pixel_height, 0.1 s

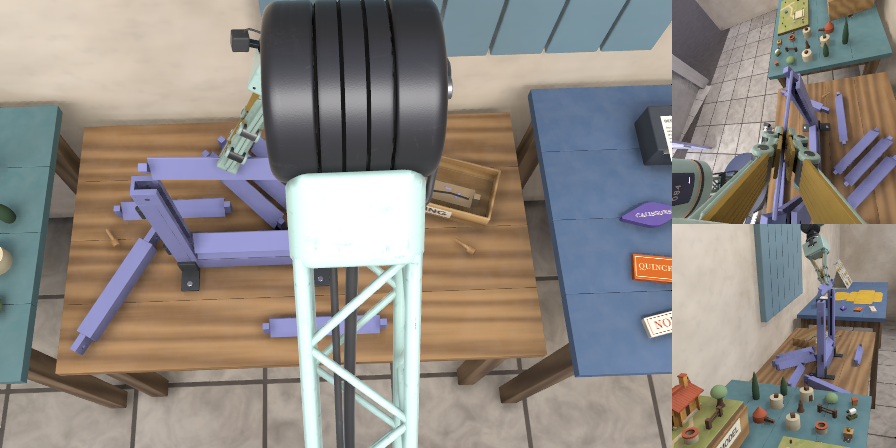R -172 953 496, -49 80 -36, 2 42 91, 5. Camera 1428, 0 93 37, 100 0 0

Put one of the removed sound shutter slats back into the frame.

R236162462496495500495
